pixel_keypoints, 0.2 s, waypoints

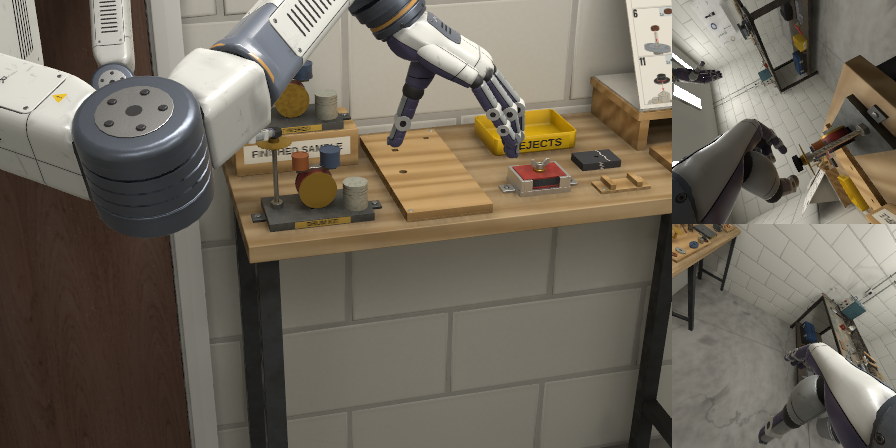R 121 -90 1073, 2 89 46, 100 3 -9, 96, tips 15 -12 123, 21 106 124, 4 106 125, -13 107 122, -28 104 102. L -120 -150 1598, 83 -3 56, -52 -40 75, 21, tips 15 -21 124, 15 -72 125, 6 -43 74, -10 -40 66, -22 -39 59. Base. Camera 757, -2 -89 -46

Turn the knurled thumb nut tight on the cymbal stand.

R619202500t500500500 L358372495417351497430361501t500500500i500500500m500500500r500500500l500500500 B500500500
